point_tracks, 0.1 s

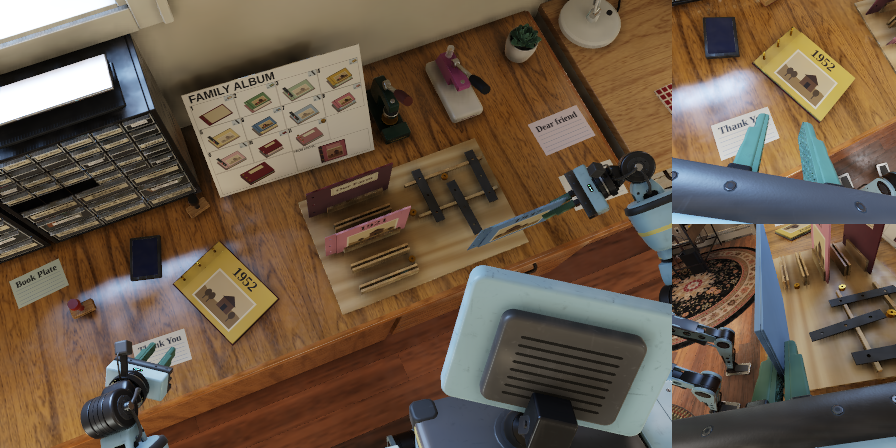R 481 -26 1371, -81 47 34, -38 -88 30, 4. L -358 261 1223, 14 -31 94, 97 21 -8, 32. Base. Camera 1435, 0 -32 -95
0: (595.9, 185.9, 1.330)
1: (547.9, 216.0, 1.367)
2: (542.8, 206.9, 1.375)
10: (132.6, 383.7, 1.110)
11: (171.9, 353.7, 1.221)
12: (147.7, 347.8, 1.225)
base: (0.000, 0.000, 0.000)

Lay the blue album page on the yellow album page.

0: (595.8, 185.9, 1.330)
1: (547.4, 215.3, 1.368)
2: (543.1, 207.7, 1.374)
10: (132.7, 383.8, 1.110)
11: (172.0, 353.7, 1.221)
12: (147.8, 347.9, 1.225)
base: (-0.002, -0.027, 0.002)
